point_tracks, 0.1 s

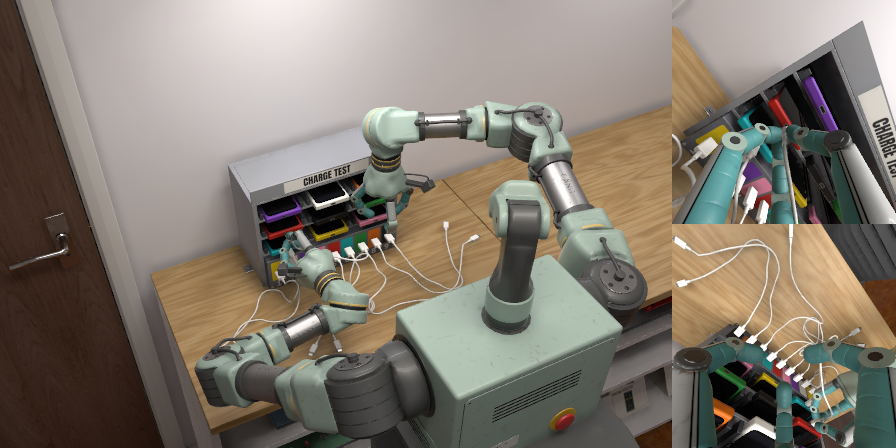R 105 -8 1604, 3 75 66, -77 44 -46, 47, tips 0 -32 132, 27 15 132, -27 16 133. L -98 36 1636, -51 -54 67, -4 -76 -64, 2, tips 0 10 144, 7 -6 143, -2 -7 142. Base. Camera 1253, -3 -75 -66
0: (384.8, 174.7, 1.525)
1: (395.6, 212.3, 1.620)
2: (372.3, 226.1, 1.588)
3: (0.000, -0.032, 0.132)
4: (0.027, 0.015, 0.132)
5: (-0.027, 0.016, 0.133)
10: (317.6, 271.5, 1.555)
11: (289.9, 235.9, 1.629)
12: (290.7, 243.4, 1.643)
13: (0.000, 0.010, 0.144)
14: (0.007, -0.006, 0.143)
15: (-0.002, -0.007, 0.142)
base: (0.000, 0.000, 0.000)

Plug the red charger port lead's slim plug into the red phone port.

0: (383.6, 174.3, 1.530)
1: (394.5, 211.9, 1.625)
2: (371.3, 225.6, 1.593)
10: (312.8, 265.7, 1.570)
11: (284.6, 223.5, 1.630)
12: (287.1, 245.3, 1.671)
13: (0.000, -0.023, 0.119)
14: (-0.027, 0.016, 0.106)
15: (0.030, 0.017, 0.106)
